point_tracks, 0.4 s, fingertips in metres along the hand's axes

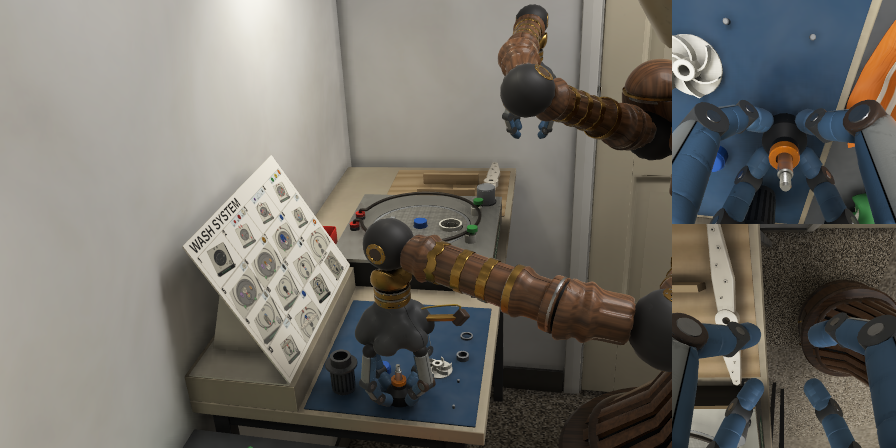R 520 -257 1906, 10 90 43, 49 33 -81, 68, tips 0 -43 179, 44 1 178, 0 44 179, -44 0 179. L 109 285 1232, 9 90 43, 63 28 -73, 37, tips 0 29 179, 28 1 179, 0 -28 178, -29 1 178. Camera 1679, -10 -90 -43
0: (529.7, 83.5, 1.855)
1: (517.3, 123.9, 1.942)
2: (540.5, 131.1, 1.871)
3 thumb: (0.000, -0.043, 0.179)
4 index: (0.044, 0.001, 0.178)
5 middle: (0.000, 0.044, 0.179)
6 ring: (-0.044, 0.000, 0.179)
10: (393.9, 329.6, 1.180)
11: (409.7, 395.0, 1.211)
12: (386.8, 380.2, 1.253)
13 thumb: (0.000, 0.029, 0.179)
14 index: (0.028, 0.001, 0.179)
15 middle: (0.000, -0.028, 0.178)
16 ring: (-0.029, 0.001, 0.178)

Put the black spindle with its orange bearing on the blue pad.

0: (529.7, 83.4, 1.855)
1: (517.3, 123.8, 1.942)
2: (540.6, 131.1, 1.871)
3 thumb: (0.000, -0.044, 0.179)
5 middle: (0.001, 0.043, 0.179)
10: (394.1, 329.2, 1.181)
11: (409.9, 394.6, 1.211)
12: (386.9, 379.8, 1.253)
13 thumb: (0.000, 0.030, 0.179)
14 index: (0.029, 0.001, 0.179)
15 middle: (0.000, -0.029, 0.178)
16 ring: (-0.030, 0.001, 0.178)
